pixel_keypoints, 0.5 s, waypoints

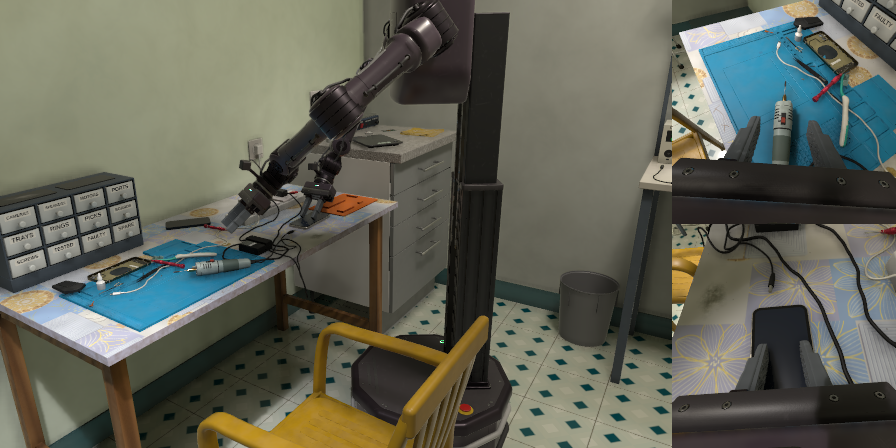R -95 -31 1849, -36 86 -36, -86 -15 49, 35. L -285 2 1430, -69 72 -6, -38 -29 88, 52. Base. Camera 603, -2 -94 -33

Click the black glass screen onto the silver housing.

R486440499480486501467482502 L423451501389494501395505501 B500500500
